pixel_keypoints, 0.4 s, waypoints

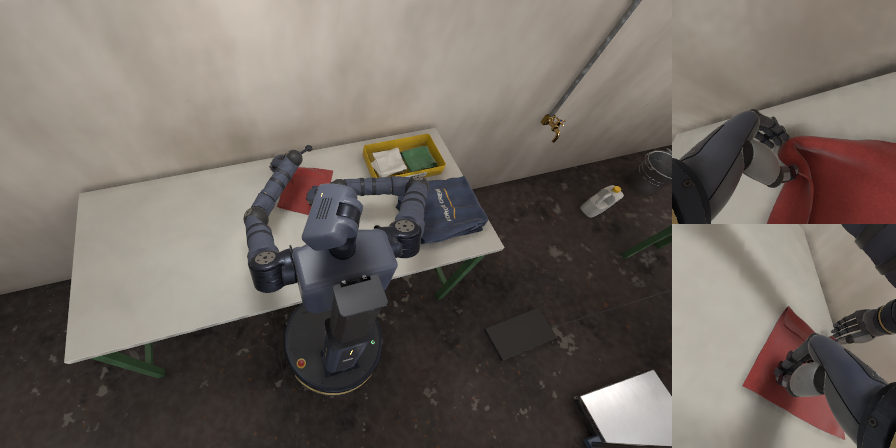R -94 -84 1600, -1 38 93, -97 -23 8, 0, tips 15 45 123, 22 52 126, 5 50 125, -13 51 122, -28 53 109. L -247 -253 1670, -5 50 87, 69 64 -33, 40, tips 15 -19 125, 21 -74 126, 4 -74 126, -12 -75 122, -28 -76 109. Base. Camera 2170, 5 -50 -87

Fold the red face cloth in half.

R478453500481472500477470500t502514494i499490496m500497498r500500500l500501500 L446395500450423502445417498t501481496i500510498m500505499r500507500l500506500 B500500500
